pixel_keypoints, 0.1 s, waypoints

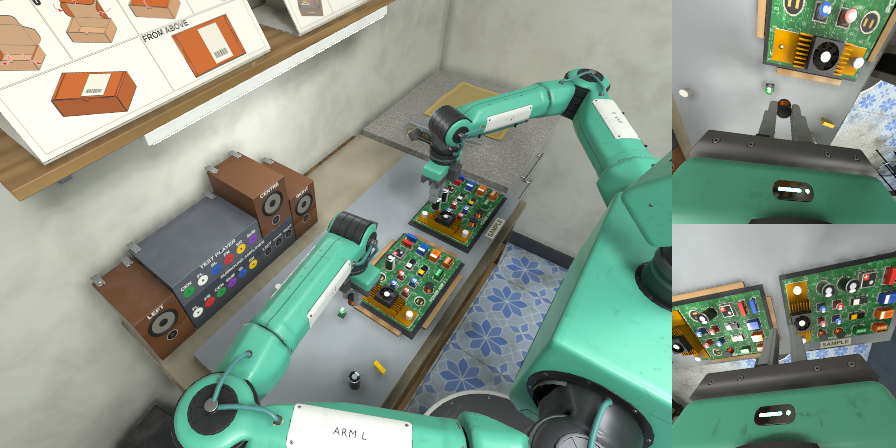R 259 -74 1014, 4 69 73, 62 -59 52, 15. L 37 162 872, 4 69 73, 78 43 -45, 20. Base. Camera 867, -4 -68 -73

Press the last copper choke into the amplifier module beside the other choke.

R605402499595462500601451500 L556545513557598517549592506 B500500500
